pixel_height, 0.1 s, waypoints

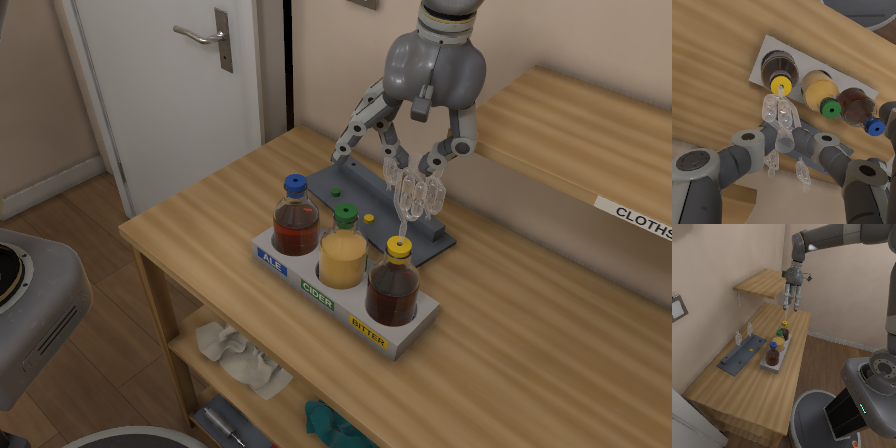R 119 407 586, -2 99 10, -94 -6 34, 9, tips 0 -17 175, 30 95 177, 0 15 178, -30 95 176. Base. Camera 754, 2 67 74, 100 -3 0

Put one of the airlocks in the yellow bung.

R414160341500500500491t500525488i500500500m500461478r500500500 B500500500
